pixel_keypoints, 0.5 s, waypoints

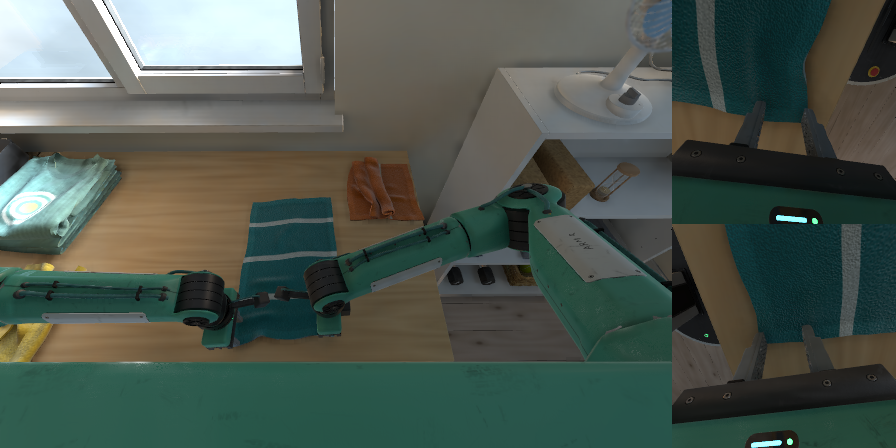R -16 228 673, 0 58 82, -6 -81 58, 42. L -232 247 658, 0 58 82, 6 82 -57, 42. Base. Head 0 54. Camera 1455, 0 -58 -81

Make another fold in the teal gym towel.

R491621522493665520492627519 L384637523399681520403640519 B500500500
